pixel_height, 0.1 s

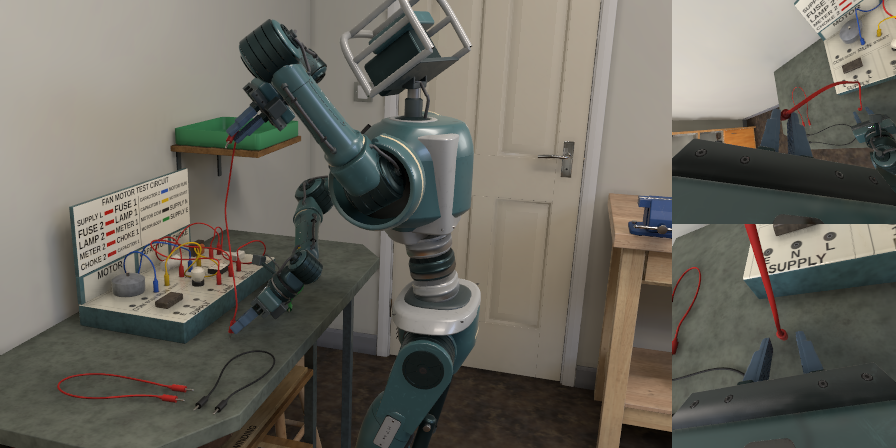R -214 665 1508, -73 68 0, 11 12 99, 34. L -207 220 1475, -72 65 -25, 50 74 45, 11. Base. Camera 701, 0 27 96, 100 -1 0

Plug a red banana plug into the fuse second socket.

R236324036500500500500 L235133481500500500489 B500500500
